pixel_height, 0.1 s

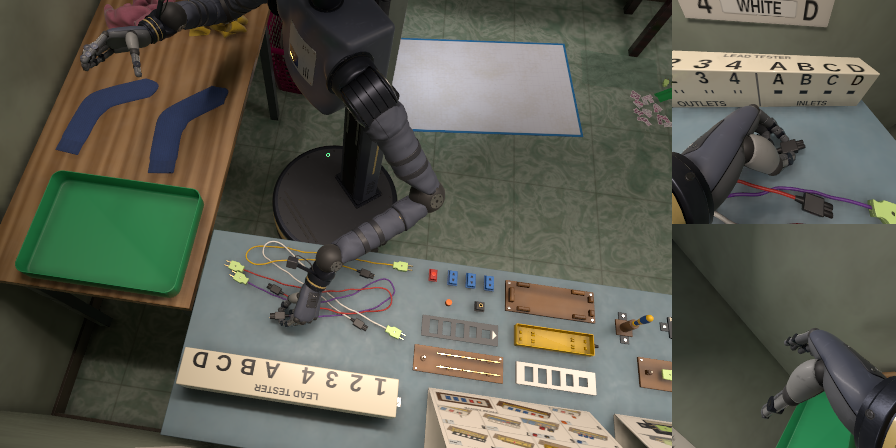R -507 951 811, -6 6 -100, -96 -28 4, 96, tips 15 -12 123, 21 106 124, 4 106 125, -13 107 122, -28 104 102. L -115 1347 312, -63 77 -5, -8 0 100, 7, tips 15 -31 124, 15 -61 125, 6 -44 66, -9 -40 58, -21 -41 53. Base. Camera 1383, 2 92 40, 100 -2 0

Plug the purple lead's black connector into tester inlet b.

R111065432 L279312077500492500493t502480493i503518493m500500498r499499499l500499499 B500500500
